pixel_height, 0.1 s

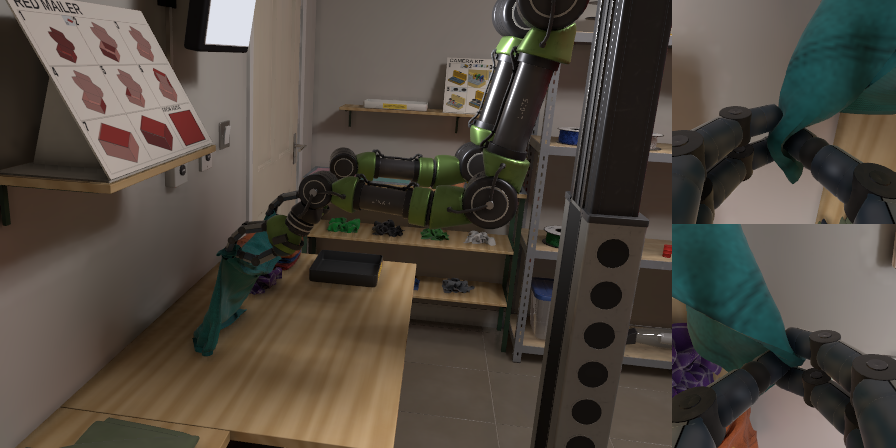R -148 420 1605, -92 37 15, -36 -93 6, 0, tips 0 -3 145, 12 7 148, -12 0 145. L -202 420 1283, -92 37 15, 36 93 -6, 0, tips 0 5 145, 12 -9 146, -12 -8 147. Base. Camera 678, 1 27 96, 100 -4 0

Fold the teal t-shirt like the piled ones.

R283221236500500498500t500522487i500478489m500488494 L246259235500500498500t500477487i500515493m500519491 B500500500
